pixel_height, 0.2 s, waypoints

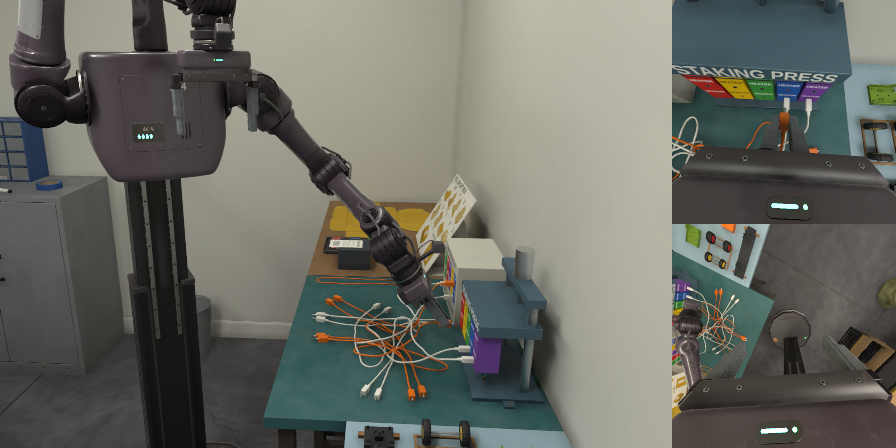R -198 115 935, 0 100 0, -89 0 -45, 110. L 241 561 1114, 60 79 -6, -10 0 -99, 13. Base. Camera 706, 0 29 96, 100 0 0

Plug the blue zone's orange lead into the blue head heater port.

R217125591500500500500 L448328125499497499487 B500500500
